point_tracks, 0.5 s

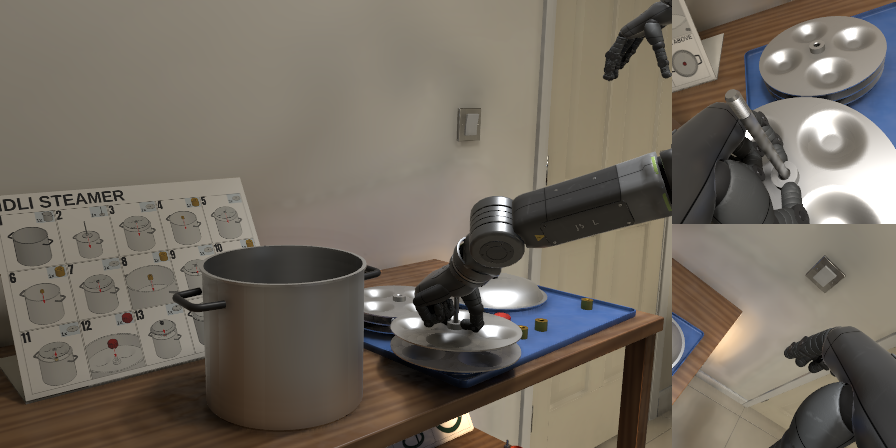R 601 -301 1330, 0 98 18, -64 -14 76, 96, tips 15 -12 123, 21 106 124, 4 106 125, -13 107 122, -28 104 102. L 180 161 1012, 22 88 43, 75 12 -65, 9, tips 20 -29 107, 20 -62 109, 7 -45 63, -10 -43 56, -22 -42 51. Base. Camera 403, 0 -98 -18
0: (640.5, 9.6, 1.308)
1: (664.8, 71.2, 1.286)
2: (608.0, 73.0, 1.374)
3: (0.015, -0.012, 0.123)
4: (0.021, 0.106, 0.124)
5: (0.004, 0.106, 0.125)
6: (-0.013, 0.107, 0.122)
7: (-0.028, 0.104, 0.102)
10: (441.2, 261.4, 0.961)
11: (461.9, 330.8, 1.003)
12: (445.3, 326.4, 1.022)
13: (0.020, -0.029, 0.107)
14: (0.020, -0.062, 0.109)
15: (0.007, -0.045, 0.063)
16: (-0.010, -0.043, 0.056)
17: (-0.022, -0.042, 0.051)
base: (0.000, 0.000, 0.000)

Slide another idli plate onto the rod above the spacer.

0: (640.5, 9.6, 1.308)
1: (664.9, 71.2, 1.286)
2: (608.0, 73.0, 1.374)
10: (441.0, 261.7, 0.962)
11: (463.7, 331.5, 1.001)
12: (443.4, 326.1, 1.024)
13: (0.020, -0.024, 0.107)
14: (0.019, -0.067, 0.108)
16: (-0.011, -0.043, 0.056)
17: (-0.021, -0.041, 0.052)
